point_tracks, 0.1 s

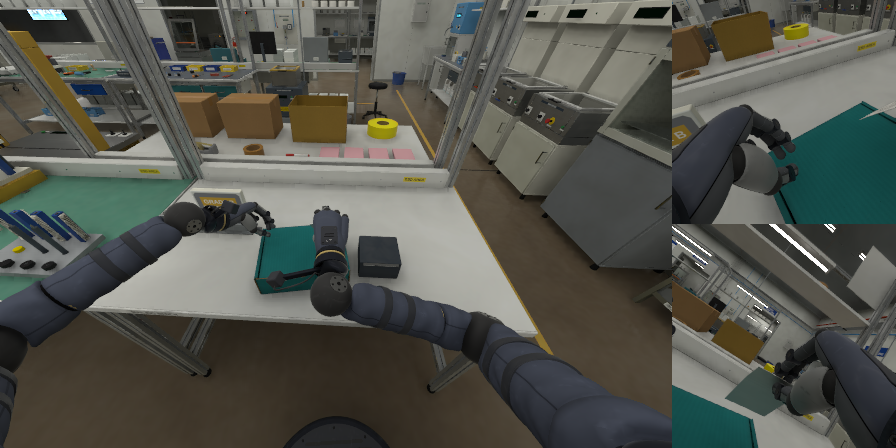R -32 -3 570, -4 -11 99, -1 -99 -11, 0, tips 15 40 123, 24 50 125, 7 51 124, -10 43 56, -22 42 51. L -199 16 658, 49 57 66, -9 78 -61, 12, tips 15 -33 124, 24 -60 125, 6 -60 126, -10 -41 66, -21 -39 60. Base. Camera 593, 0 -73 -68
0: (321.6, 227.7, 0.451)
1: (322.7, 225.6, 0.571)
2: (322.5, 217.8, 0.569)
3: (0.015, 0.040, 0.123)
4: (0.024, 0.050, 0.125)
5: (0.007, 0.051, 0.124)
6: (-0.010, 0.043, 0.056)
7: (-0.022, 0.042, 0.051)
10: (235.1, 202.6, 0.580)
11: (265.7, 232.8, 0.649)
12: (268.7, 224.1, 0.668)
13: (0.015, -0.033, 0.124)
14: (0.024, -0.060, 0.125)
15: (0.006, -0.060, 0.126)
16: (-0.010, -0.041, 0.066)
17: (-0.021, -0.039, 0.060)
base: (0.000, 0.000, 0.000)

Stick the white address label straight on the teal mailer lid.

0: (302.0, 229.9, 0.473)
1: (305.6, 227.8, 0.593)
2: (305.3, 220.3, 0.591)
3: (0.016, 0.048, 0.120)
4: (0.022, 0.044, 0.123)
5: (0.006, 0.046, 0.121)
6: (-0.010, 0.042, 0.056)
7: (-0.021, 0.041, 0.051)
10: (235.2, 202.6, 0.580)
11: (265.7, 232.8, 0.649)
12: (268.7, 224.1, 0.668)
17: (-0.021, -0.038, 0.060)
